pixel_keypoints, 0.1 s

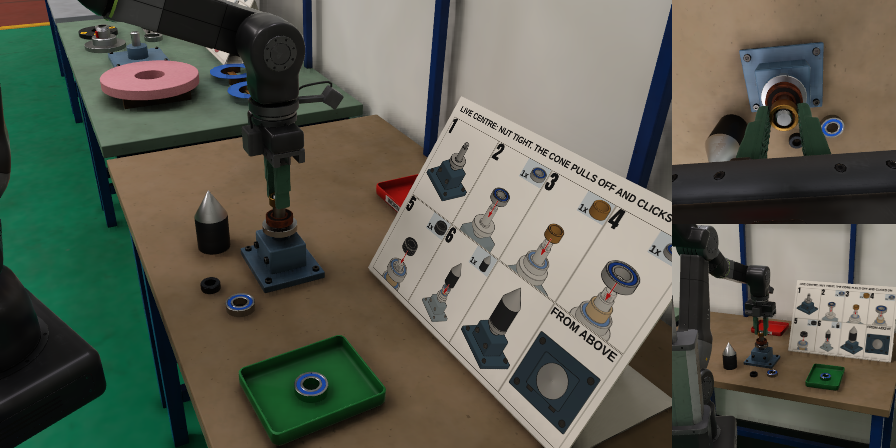R -87 -44 980, 0 86 51, 42 47 -78, 26. Base. Camera 595, 0 -86 -51

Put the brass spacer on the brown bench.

R437319479438429471444438491 B500500500
